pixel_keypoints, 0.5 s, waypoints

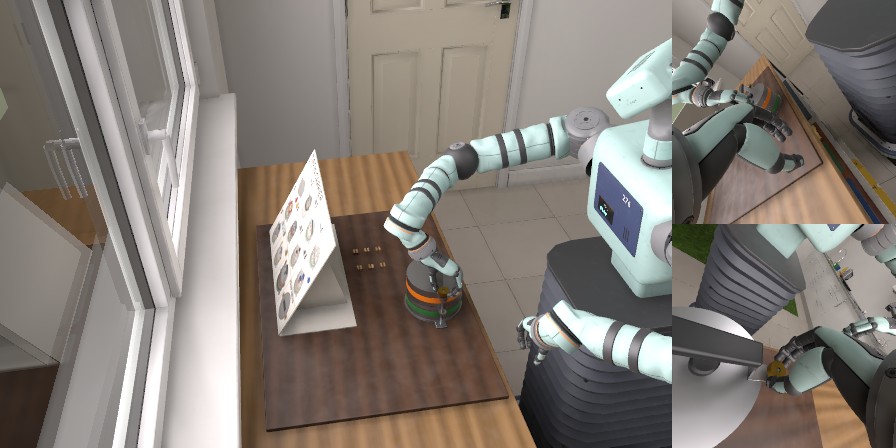R 251 153 1471, 5 80 60, 89 24 -38, 21, tips 13 22 105, 20 56 105, 6 56 105. L 394 257 1267, 4 79 61, 23 59 -78, 30, tips 13 -18 105, 20 -60 105, 5 -61 105. Base. Camera 1954, -4 -79 -61

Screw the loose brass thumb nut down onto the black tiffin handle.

R609537500602592499610600501t501510498i500496499m500494498 L703626500698701502689676498t500500500i500500500 B500500500
